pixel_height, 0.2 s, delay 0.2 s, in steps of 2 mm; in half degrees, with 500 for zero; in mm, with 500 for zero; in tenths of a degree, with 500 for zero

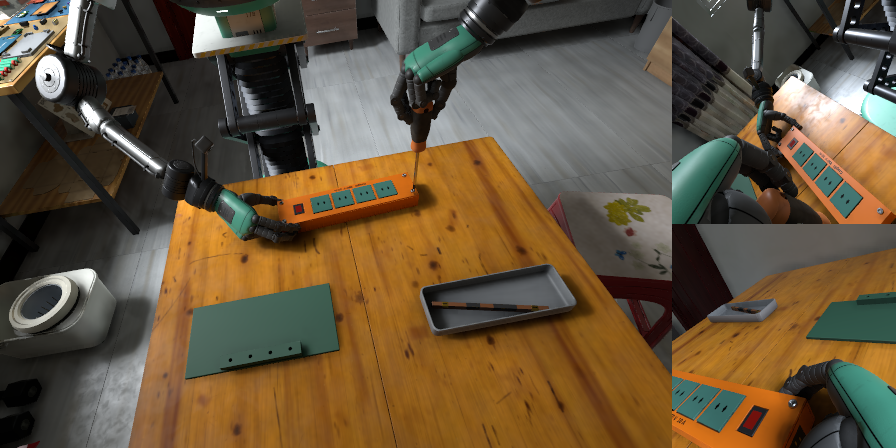R -162 532 477, 76 55 34, 40 1 -92, 68, tips 15 7 125, 24 91 125, 7 90 125, -10 43 56, -22 42 51. L 108 336 509, -4 100 -5, 100 3 -4, 23, tips 17 -29 124, 24 -65 125, 6 -68 126, -10 -43 56, -21 -38 54. Base. Camera 1237, -8 77 64, 99 10 0

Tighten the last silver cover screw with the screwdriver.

R285214353500500500486t501529497i499484500m500484498r500499500l500500500 L417112450499404500485t500474491i498512496m500516494r500500500l501500500 B500500500
